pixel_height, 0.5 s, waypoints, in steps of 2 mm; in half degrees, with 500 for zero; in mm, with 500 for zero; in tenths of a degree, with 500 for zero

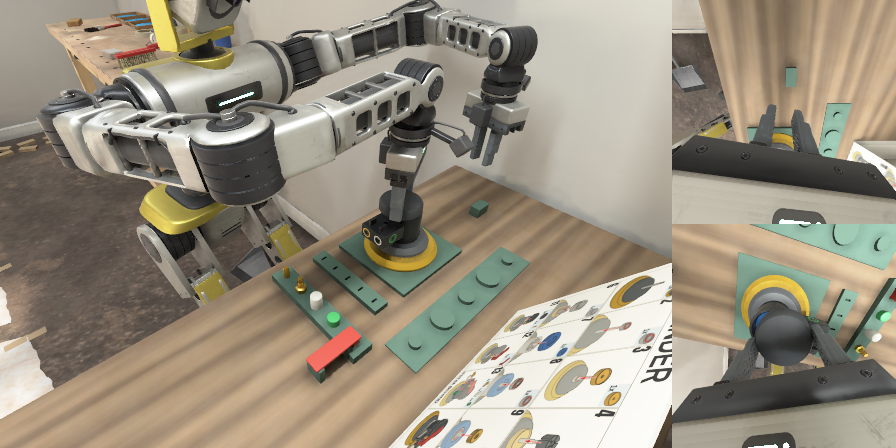R 115 375 530, 0 100 0, -37 0 -93, 73. L 299 358 665, 0 100 0, 45 0 -89, 23. Base. Camera 1289, -1 63 78, 100 1 0

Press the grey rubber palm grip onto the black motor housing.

R406197456500496500497 L481155466 B500500500
